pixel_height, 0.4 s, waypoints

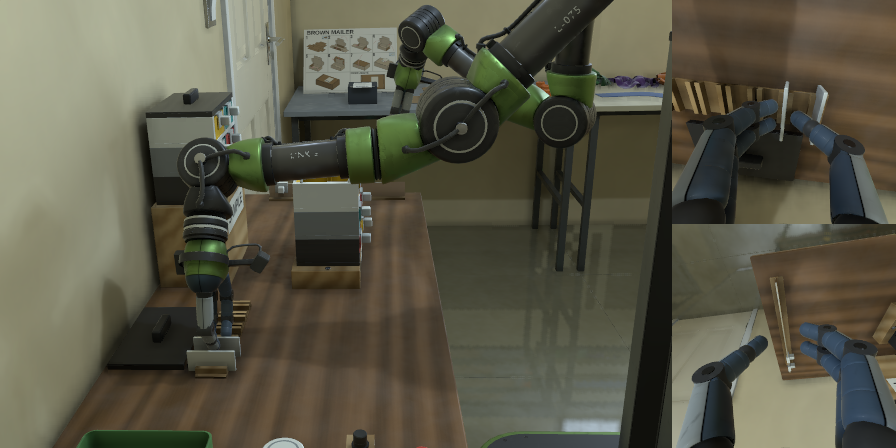R 123 365 1610, -24 97 1, -8 -1 -100, 35, tips 0 -27 146, 12 25 147, -12 25 147. L -186 503 910, 1 100 7, -5 7 -100, 15, tips 0 16 145, 12 -15 146, -12 -16 147. Base. Camera 542, -1 35 94, 100 3 0

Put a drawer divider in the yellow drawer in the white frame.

R394124177500500500501t500500500i500500500m500500500 L215336036500500500494t500495500i500504500m500505500 B500500500
